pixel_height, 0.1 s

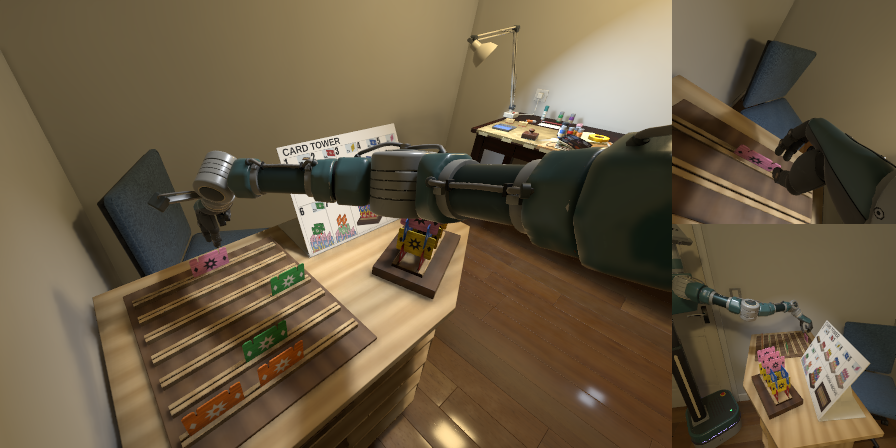R -276 433 567, 0 100 0, -59 0 81, 16, tips 15 32 124, 24 62 126, 6 62 125, -10 41 66, -22 39 60. Base. Camera 544, 1 56 83, 100 -2 0

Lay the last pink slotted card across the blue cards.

R205242101501495500501t500500500i500500500m500500500r500500500l500500500
